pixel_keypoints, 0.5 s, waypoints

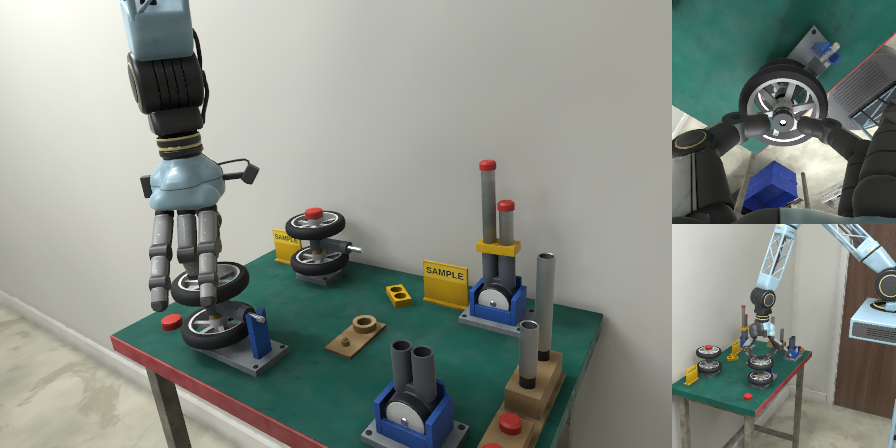R -198 67 725, 10 94 34, 3 34 -94, 29, tips 0 -28 157, 30 121 160, 0 25 160, -30 124 157. Camera 420, -11 -94 -33

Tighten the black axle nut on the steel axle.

R355452500372559485369569516t500505500i500504496m500492499r500500500
